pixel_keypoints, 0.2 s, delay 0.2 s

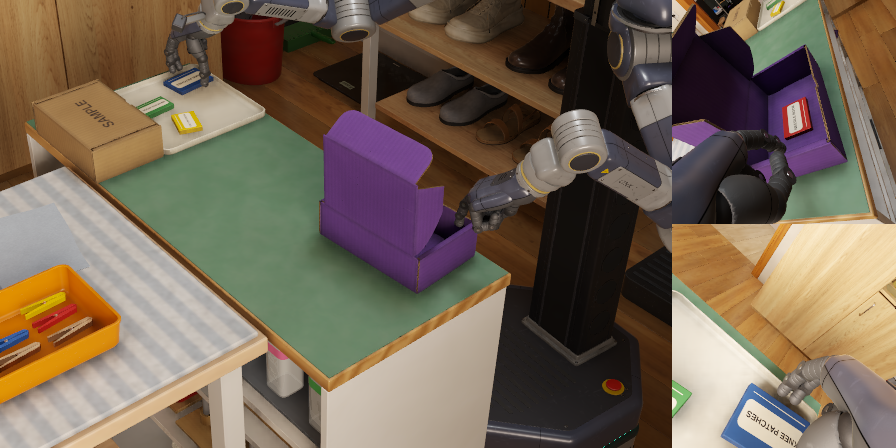R -294 -304 2228, -1 81 59, -73 -41 54, 71, tips 15 4 124, 24 89 125, 6 90 125, -10 40 66, -21 39 59. L 241 19 1688, 2 81 58, 89 25 -38, 0, tips 33 -78 94, 29 -110 121, 5 -41 63, -10 -38 59, -22 -37 55. Base. Camera 1954, 1 -80 -59

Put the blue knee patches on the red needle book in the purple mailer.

R351201504370295503339270504t500500500i500500500m500500500r500500500l500500500 L662418500t500500500i500500500m500500500r500500500l500500500 B500500500
